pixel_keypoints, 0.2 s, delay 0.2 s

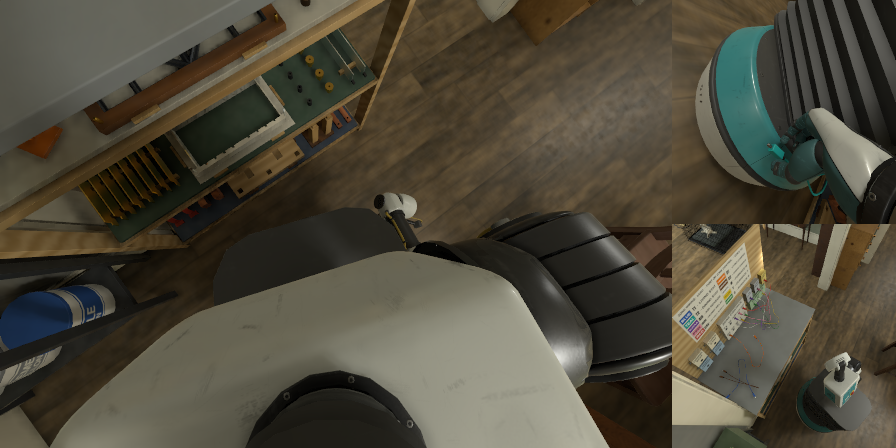R 112 39 890, -34 -4 94, -39 91 -10, 17, tips 14 24 125, 15 69 125, 6 44 74, -10 40 66, -21 39 60. Base. Head -17 69. Camera 1145, 9 -7 -99

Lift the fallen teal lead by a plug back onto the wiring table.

R543517500528509499527518500t500510500i500493500m500500500r500501500l501500499 B500500500 E500500
